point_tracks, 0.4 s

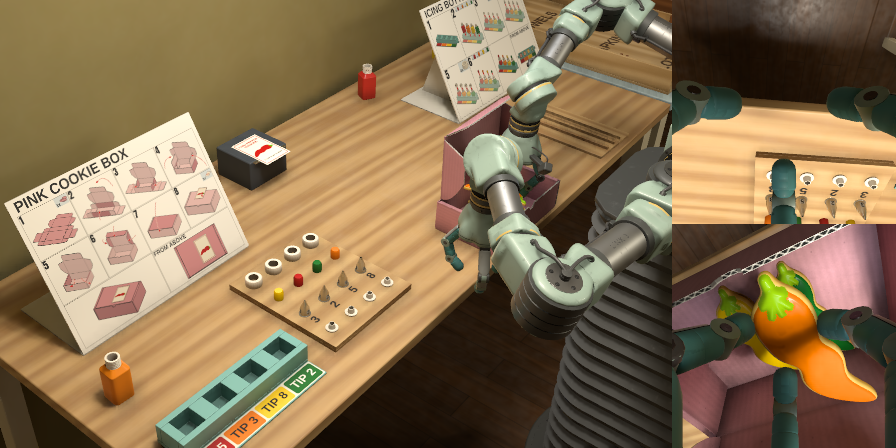R 362 -71 1852, -7 78 63, -100 -10 1, 44, tips 0 -29 146, 28 16 147, -24 15 146. L 250 89 1550, -1 81 59, -7 59 -81, 59, tips 0 38 139, 32 -19 139, -32 -19 139. Base. Camera 1123, 1 -81 -59
0: (518.8, 141.3, 1.777)
1: (522.6, 190.5, 1.851)
2: (492.4, 187.6, 1.852)
3: (0.000, -0.029, 0.146)
4: (0.028, 0.016, 0.147)
5: (-0.024, 0.015, 0.146)
10: (484.5, 218.1, 1.479)
11: (478.5, 288.1, 1.518)
12: (476.0, 259.6, 1.582)
13: (0.000, 0.038, 0.139)
14: (0.032, -0.019, 0.139)
15: (-0.032, -0.019, 0.139)
base: (0.000, 0.000, 0.000)

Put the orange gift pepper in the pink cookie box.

0: (506.9, 161.9, 1.820)
1: (507.2, 208.8, 1.895)
2: (484.7, 206.5, 1.895)
3: (0.000, -0.023, 0.144)
4: (0.018, 0.006, 0.143)
5: (-0.021, 0.014, 0.146)
10: (484.6, 218.2, 1.479)
11: (478.6, 288.2, 1.518)
12: (476.1, 259.6, 1.582)
13: (0.000, 0.037, 0.139)
14: (0.032, -0.018, 0.139)
15: (-0.033, -0.019, 0.139)
